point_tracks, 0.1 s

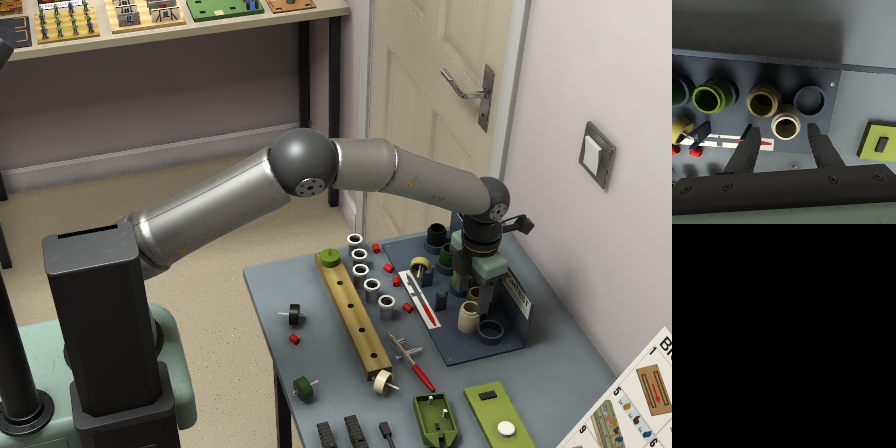R 248 132 1669, -1 77 63, 46 57 -68, 54. Base. Camera 1241, 1 -77 -63
0: (478.8, 245.5, 1.593)
1: (460.1, 282.9, 1.694)
2: (483.1, 308.4, 1.643)
base: (0.000, 0.000, 0.000)

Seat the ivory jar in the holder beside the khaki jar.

0: (478.6, 247.0, 1.591)
1: (459.7, 284.4, 1.692)
2: (482.7, 309.9, 1.641)
